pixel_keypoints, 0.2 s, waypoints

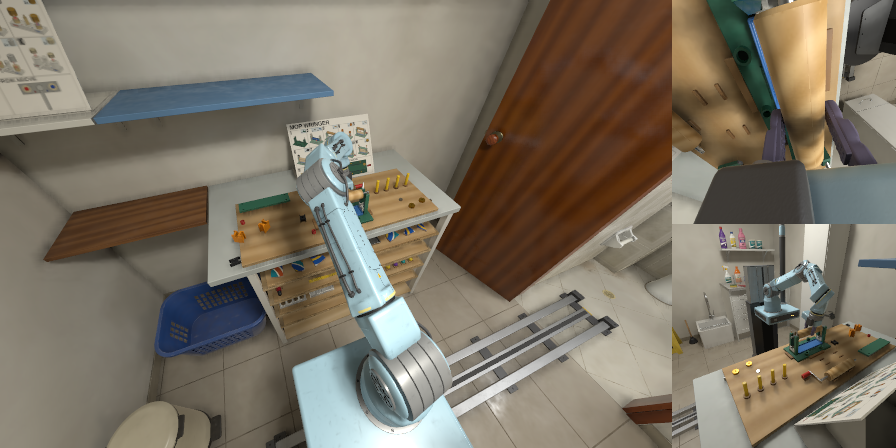R 22 -118 907, 7 81 59, 35 53 -77, 39. Base. Camera 1542, 0 -70 -72

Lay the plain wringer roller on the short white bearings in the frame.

R503422522504461504505464537
